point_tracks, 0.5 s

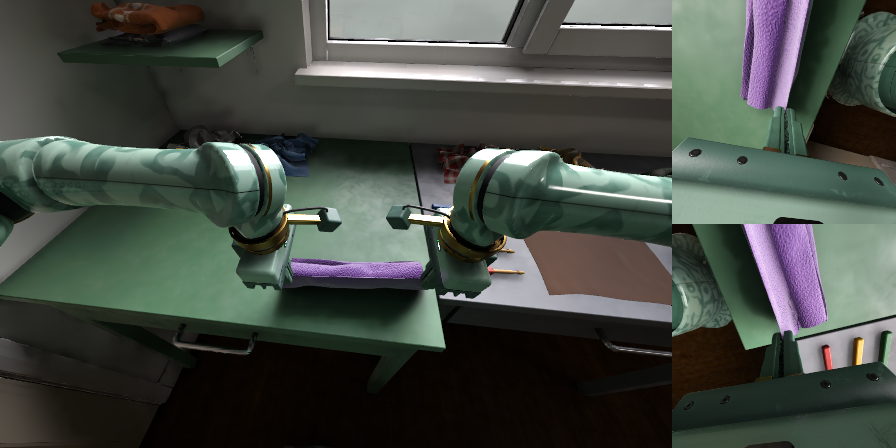R 155 93 394, -3 59 80, 10 -80 59, 2. L -86 86 401, 5 60 80, -8 80 -60, 2. Base. Head 5 48. Camera 1198, 0 -67 -74
0: (461.5, 240.1, 0.298)
1: (429.0, 285.1, 0.387)
2: (427.2, 272.5, 0.401)
10: (264.4, 233.6, 0.305)
11: (283.1, 279.8, 0.394)
12: (285.9, 267.7, 0.407)
base: (0.000, 0.000, 0.000)
head: (0.086, 0.836)

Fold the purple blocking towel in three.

0: (481.3, 200.7, 0.257)
1: (439.2, 255.5, 0.353)
2: (437.3, 243.6, 0.364)
10: (256.4, 188.9, 0.269)
11: (280.9, 245.3, 0.364)
12: (283.5, 234.1, 0.375)
